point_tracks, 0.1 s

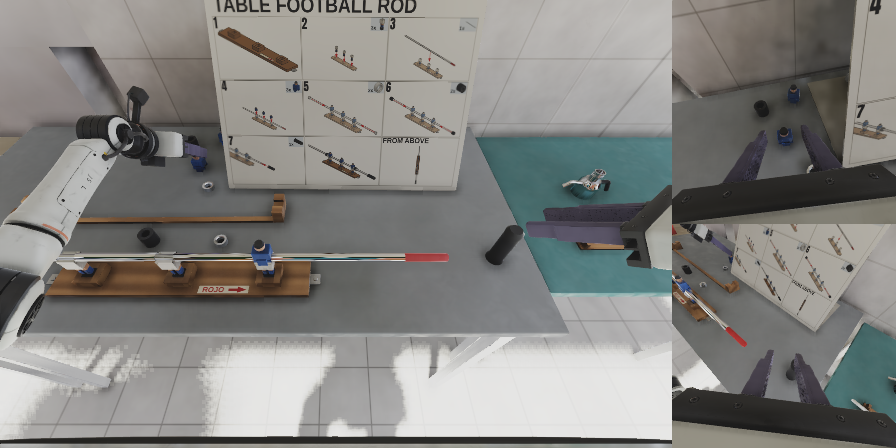R 332 -3 463, -40 -2 92, 82 -45 35, 38. L -378 -184 751, 5 -12 99, 100 5 -4, 62. Base. Head 0 52. Camera 1351, 0 -62 -79
0: (649.5, 222.5, 0.353)
1: (533.9, 229.6, 0.453)
2: (554.6, 213.3, 0.473)
10: (157.9, 144.9, 0.632)
11: (203.7, 152.1, 0.750)
12: (172.4, 150.9, 0.753)
base: (0.000, 0.000, 0.000)
head: (0.000, 0.907)

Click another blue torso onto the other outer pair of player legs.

0: (649.5, 222.5, 0.353)
1: (533.8, 229.6, 0.453)
2: (554.6, 213.3, 0.474)
10: (163.5, 148.0, 0.653)
11: (207.3, 154.9, 0.771)
12: (176.8, 153.7, 0.774)
head: (-0.002, 0.906)
